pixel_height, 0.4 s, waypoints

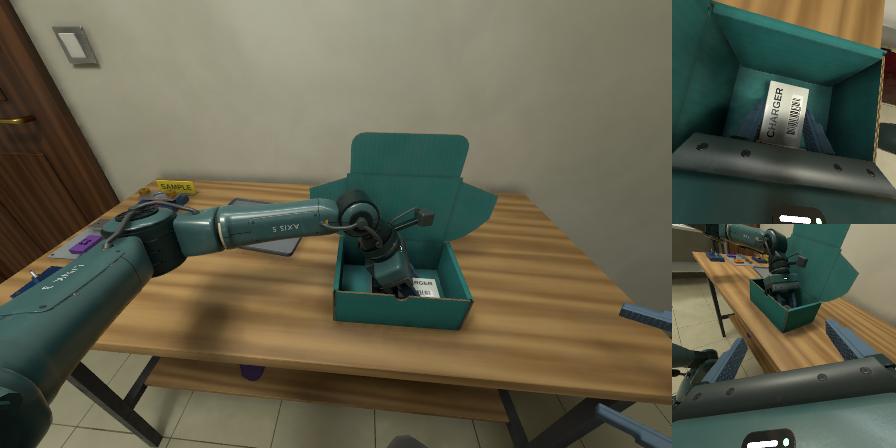R 310 283 144, -67 25 70, 58 -40 71, 110. L 153 395 338, 58 81 -5, -9 1 -100, 50. Base. Camera 413, 0 58 82, 100 0 0

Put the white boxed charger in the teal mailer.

R624360130500500500500 L414292009500500500510 B500500500
